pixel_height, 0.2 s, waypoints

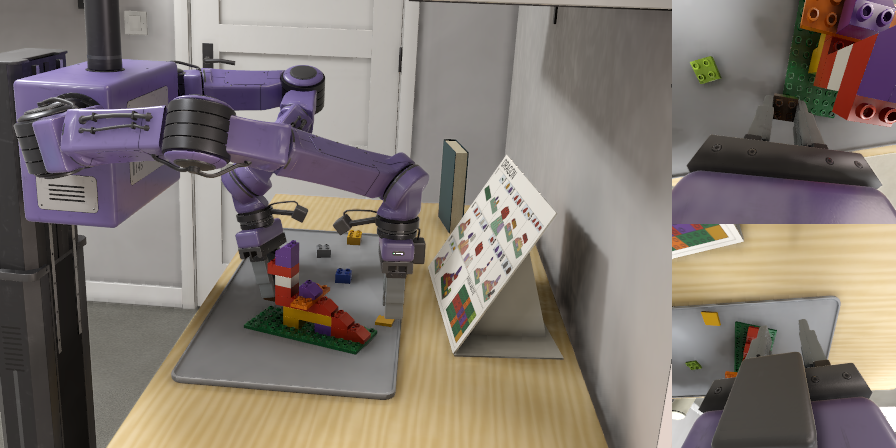R 109 543 1256, 0 100 0, 1 0 -100, 42. L -100 600 1457, 25 96 -11, -42 1 -91, 31. Base. Camera 655, 1 31 95, 100 -3 0

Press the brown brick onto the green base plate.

R391303113 L271294043499500500469 B500500500
